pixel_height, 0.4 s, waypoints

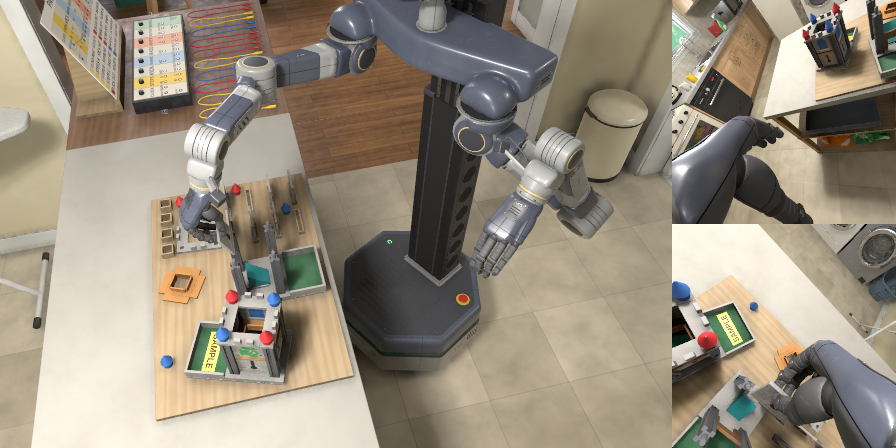R -291 967 791, 35 93 11, -87 37 -33, 1, tips 15 39 124, 21 56 125, 4 54 125, -12 51 121, -28 52 110. L 288 940 715, 0 100 0, 74 0 67, 96, tips 15 12 123, 21 -106 124, 4 -106 125, -13 -107 122, -28 -104 102. Base. Camera 1219, -3 77 64, 100 3 0

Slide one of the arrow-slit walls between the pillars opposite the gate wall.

R218238235497496500499t501513495i499492497m499497499r500498499l501501500 L493248279500500500500 B500501500
